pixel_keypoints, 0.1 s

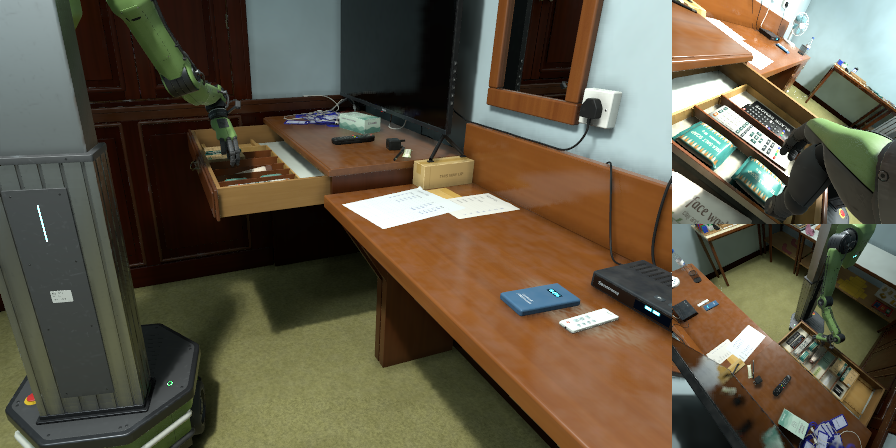R -358 -225 1635, 2 90 43, 43 38 -82, 62, tips 15 8 125, 24 85 125, 7 85 126, -10 40 66. Base. Camera 1226, 0 -92 -39

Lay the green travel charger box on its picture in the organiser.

R398346507393391508405402510t500498500i500503500m500502500r500500500 B500500500
